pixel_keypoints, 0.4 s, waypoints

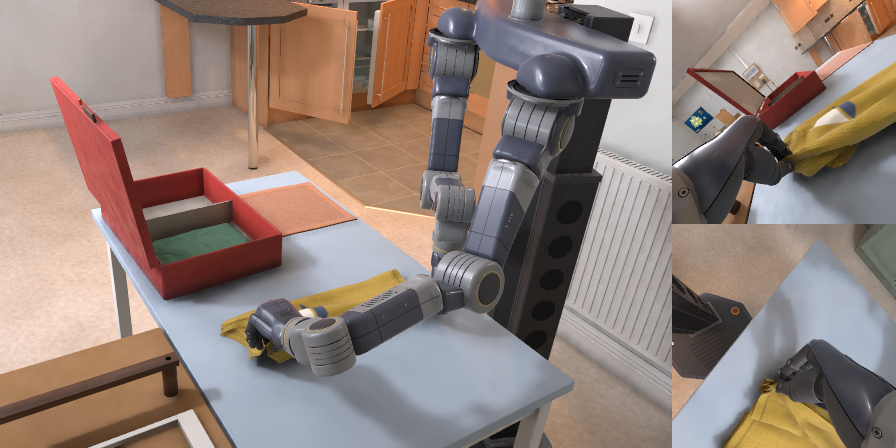R 201 154 1305, -36 47 80, 40 86 -32, 0, tips 13 42 125, 22 52 126, 2 53 127, -13 47 121, -28 49 109. L -109 206 1119, -29 59 75, 45 78 -44, 0, tips 15 -37 125, 20 -52 126, 5 -52 125, -13 -47 122, -28 -49 109. Base. Camera 776, 6 -88 -48

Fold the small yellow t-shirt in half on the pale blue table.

R632584493598610494602623494t507539480i496477489m503487493r500500500l500500500 L459644494444697495441687493t505462481i499522490m500510494r500500500l500500500 B500500500
